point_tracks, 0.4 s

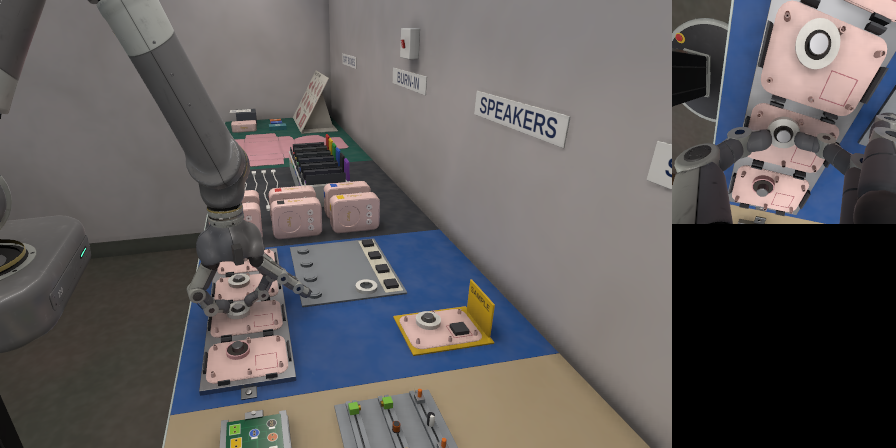R -183 154 832, 2 91 41, 90 -20 39, 26, tips 0 -27 158, 30 119 162, 0 23 160, -30 125 157. Base. Camera 1307, -2 -91 -41
0: (229.5, 248.4, 0.783)
1: (224.9, 308.8, 0.823)
2: (249.2, 302.1, 0.841)
3: (0.000, -0.027, 0.158)
4: (0.030, 0.119, 0.162)
5: (0.000, 0.023, 0.160)
6: (-0.030, 0.125, 0.157)
base: (0.000, 0.000, 0.000)

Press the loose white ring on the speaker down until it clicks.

0: (229.9, 252.8, 0.787)
1: (225.3, 312.6, 0.827)
2: (249.3, 305.9, 0.845)
4: (0.030, 0.122, 0.159)
5: (0.000, 0.022, 0.160)
6: (-0.030, 0.123, 0.159)
